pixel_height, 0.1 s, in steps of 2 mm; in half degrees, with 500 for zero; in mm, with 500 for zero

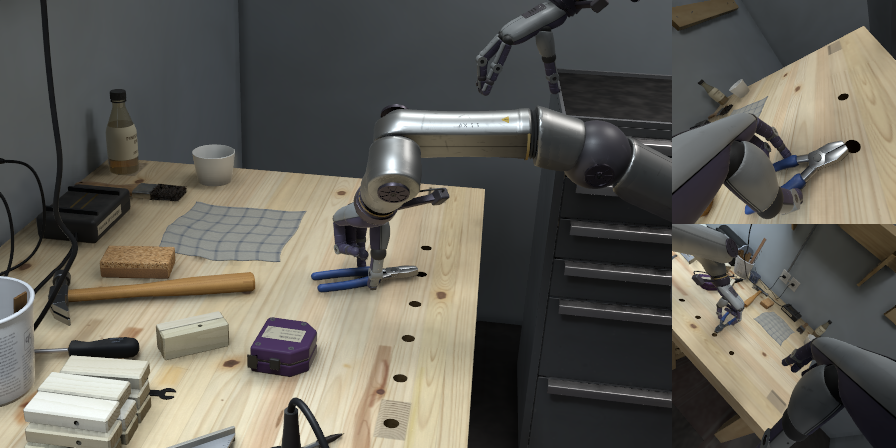R 336 413 1530, 0 100 0, -100 0 -4, 106, tips 16 -12 136, 28 115 137, 6 116 138, -18 116 134. L 58 647 1254, 0 100 2, 40 1 -92, 19, tips 17 -20 137, 25 -78 137, 5 -32 89, -11 -28 79. Camera 1563, 1 41 91, 100 -2 0

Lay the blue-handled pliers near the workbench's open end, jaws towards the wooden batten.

R518085575 L363266462501500500484t501479496i499517496m500501495r500501495
